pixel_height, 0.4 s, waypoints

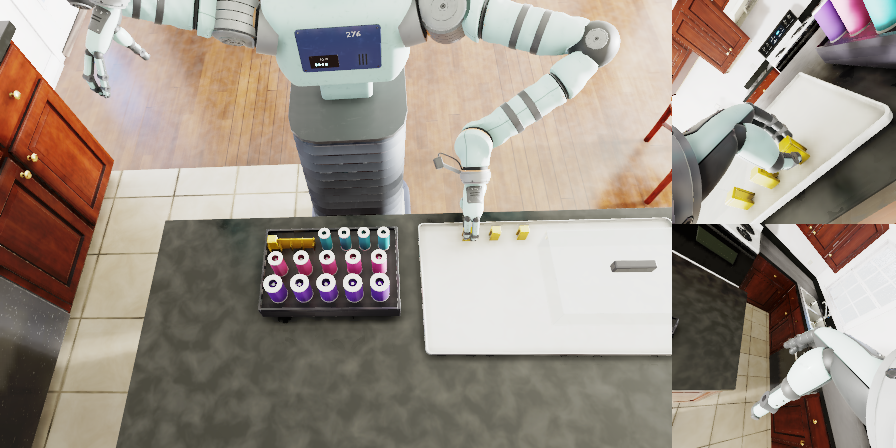R -427 580 633, 0 100 0, -58 0 -82, 81, tips 13 -10 103, 18 89 104, 3 90 105. L 204 1007 513, -1 97 -26, 1 26 97, 20, tips 13 -23 104, 17 -56 105, 4 -56 105. Base. Camera 1046, -8 88 47, 100 10 0

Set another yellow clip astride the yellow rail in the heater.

R124072466 L466230037500500500480t500495500i500506500m500505500 B500500500
